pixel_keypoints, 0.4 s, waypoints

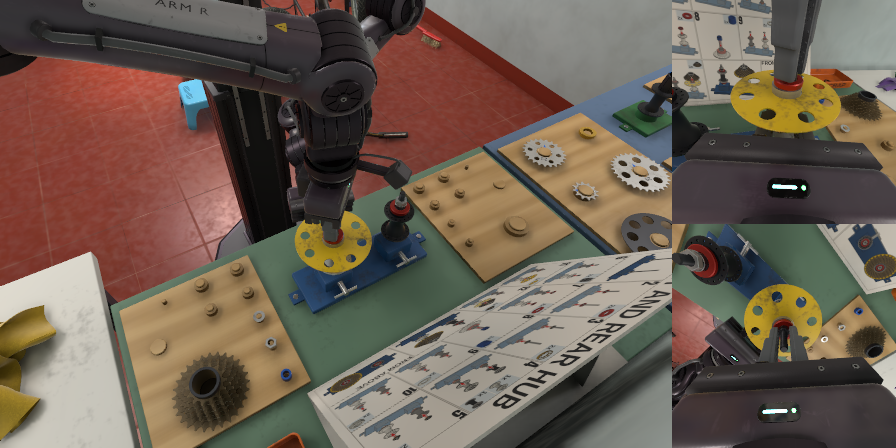R -5 6 611, 0 61 79, -24 77 -59, 15. L -5 42 664, 24 88 -41, -97 19 -15, 24. Base. Camera 653, 0 -61 -80

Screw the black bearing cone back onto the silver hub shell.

R495422500500499489490508512 L481445499490538503502534497 B500500500
